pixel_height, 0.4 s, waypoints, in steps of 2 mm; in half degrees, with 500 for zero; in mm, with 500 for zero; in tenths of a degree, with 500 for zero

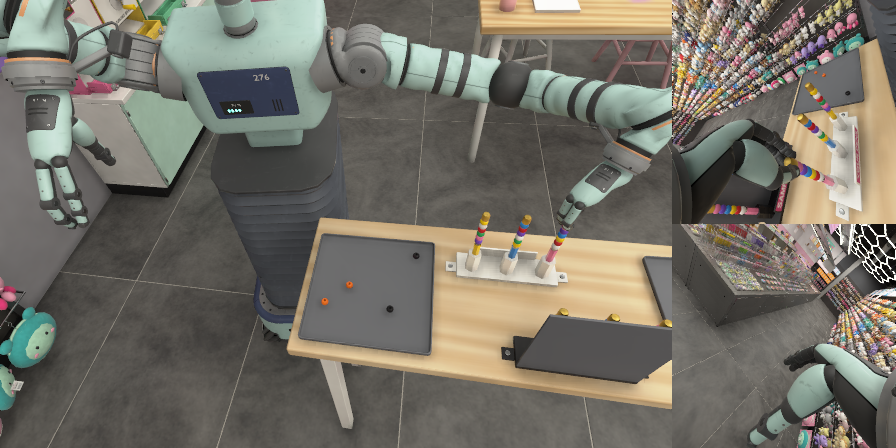R -323 341 347, 0 100 0, -3 0 -100, 81, tips 13 -10 103, 18 89 104, 3 90 105. L 356 604 462, 0 100 0, 79 0 61, 6, tips 14 -31 104, 20 -50 105, 5 -49 104. Base. Camera 1592, -7 78 62, 100 9 0

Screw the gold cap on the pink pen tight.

R093186625 L569217495500435500504t500503501i500498500m500498500 B500500500
